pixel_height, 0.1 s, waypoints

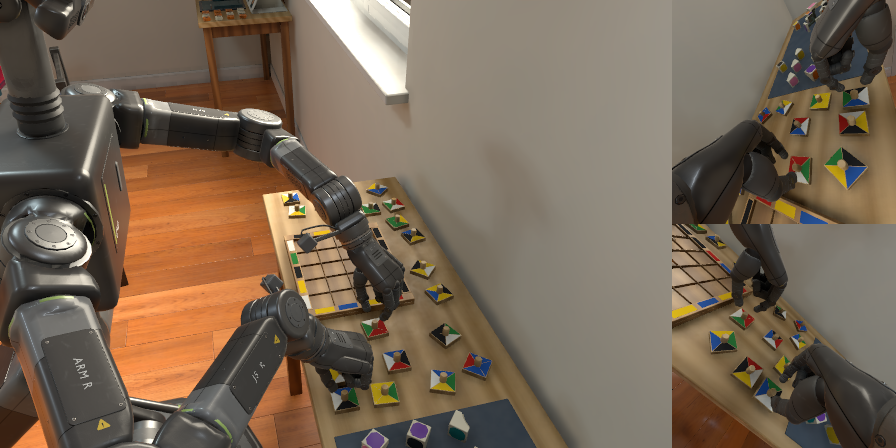R 6 728 572, 0 100 0, 94 0 35, 12, tips 15 28 125, 16 65 126, 6 44 75, -10 40 66, -21 39 59. L 65 728 732, 0 100 0, -77 0 64, 11, tips 15 -28 124, 15 -65 125, 6 -43 74, -10 -40 66, -22 -39 59. Base. Camera 781, -1 58 81, 100 1 0

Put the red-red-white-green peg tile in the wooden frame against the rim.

R343381052500500500499t500500500i500500500m500500500r500499500l500500501 L374318032500499500496t500496501i501503501m500499500r499499499l501500499 B499500500
